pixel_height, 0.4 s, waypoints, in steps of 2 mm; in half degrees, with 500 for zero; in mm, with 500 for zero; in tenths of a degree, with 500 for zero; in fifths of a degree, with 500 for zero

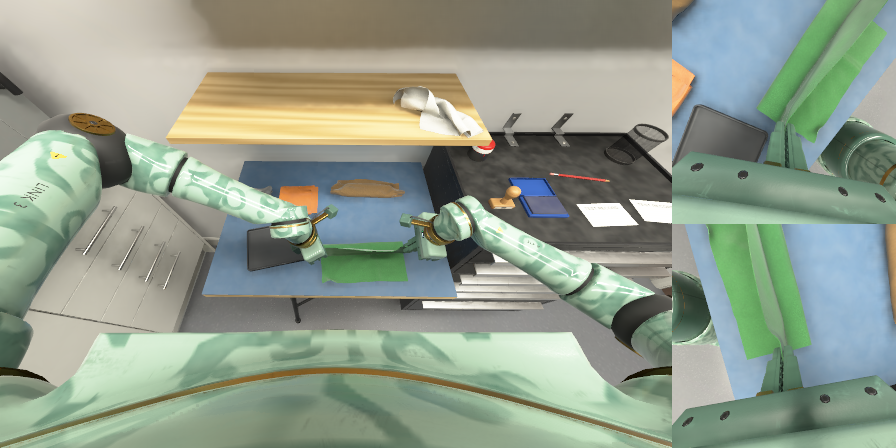R 207 579 281, -25 96 15, 1 -15 99, 2. L -43 579 274, 24 96 14, 40 4 -92, 2. Base. Head 0 58. Camera 1486, 0 85 53, 100 0 0

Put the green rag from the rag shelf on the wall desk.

R407256444498500500498 L319260443497500500498 B500500500
